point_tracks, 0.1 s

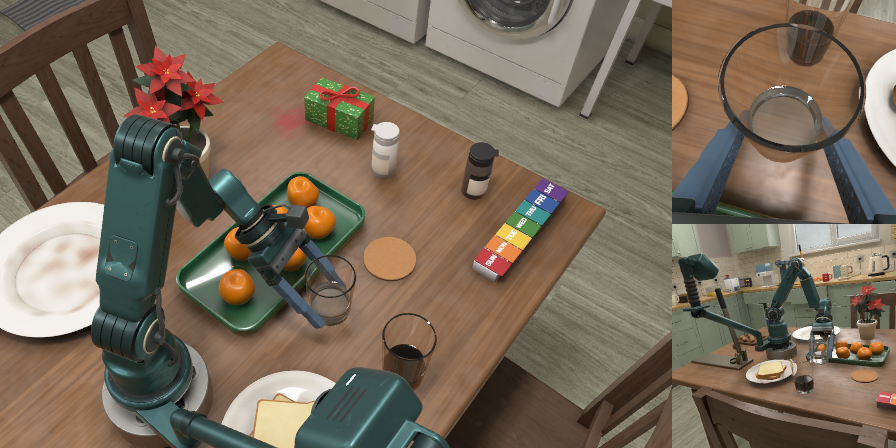R -12 117 1009, 62 71 34, -47 68 -56, 63. Camera 917, 0 -63 -78
0: (275.4, 245.0, 0.968)
1: (339.8, 280.8, 1.032)
2: (313.3, 321.9, 0.985)

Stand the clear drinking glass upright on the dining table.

0: (285.6, 243.0, 0.968)
1: (348.4, 279.9, 1.030)
2: (326.3, 316.4, 0.989)
